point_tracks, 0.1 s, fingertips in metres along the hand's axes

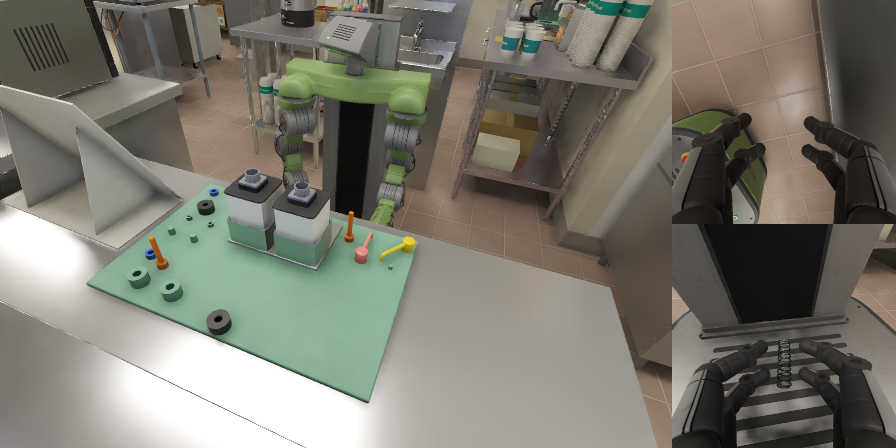R 32 31 1610, 30 -13 94, 93 26 -26, 34, tips 18 -25 147, 18 25 147, -18 25 146, -18 -25 146. L 109 232 1225, -4 77 64, -60 50 -63, 59, tips 18 29 147, 18 -46 152, -18 -30 147, -18 30 146. Base. Camera 1353, 4 -76 -64
0: (334.1, 233.4, 1.497)
1: (336.6, 227.9, 1.617)
2: (347.1, 231.0, 1.603)
3 thumb: (0.018, -0.025, 0.147)
4 index: (0.018, 0.025, 0.147)
5 middle: (-0.018, 0.025, 0.146)
6 ring: (-0.018, -0.025, 0.146)
10: (368.4, 264.3, 1.148)
11: (359.1, 294.0, 1.200)
12: (370.9, 280.5, 1.249)
13 thumb: (0.018, 0.029, 0.147)
14 index: (0.018, -0.046, 0.152)
15 middle: (-0.018, -0.030, 0.147)
16 ring: (-0.018, 0.030, 0.146)
base: (0.000, 0.000, 0.000)

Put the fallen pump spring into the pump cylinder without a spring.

0: (334.0, 235.0, 1.503)
1: (336.4, 229.5, 1.623)
2: (347.0, 232.5, 1.609)
5 middle: (-0.018, 0.025, 0.147)
6 ring: (-0.018, -0.025, 0.147)
10: (368.4, 264.3, 1.148)
11: (359.1, 294.0, 1.200)
12: (370.9, 280.6, 1.249)
13 thumb: (0.018, 0.030, 0.146)
15 middle: (-0.018, -0.029, 0.147)
16 ring: (-0.018, 0.029, 0.147)
